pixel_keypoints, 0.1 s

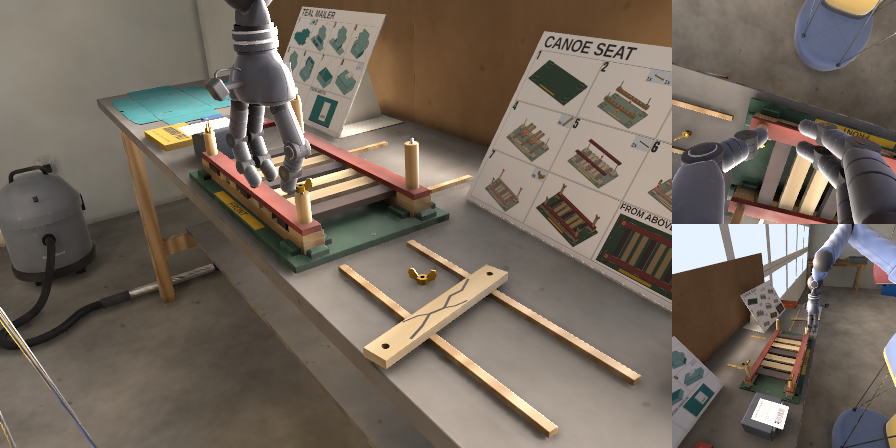R -92 -73 857, 8 90 43, -69 -26 68, 38, tips 0 -33 177, 15 29 178, -15 28 178. Base. Camera 1244, -8 -90 -43

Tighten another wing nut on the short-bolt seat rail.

R428299514451424518426415508t500504499i500500500m500500500 B500500500
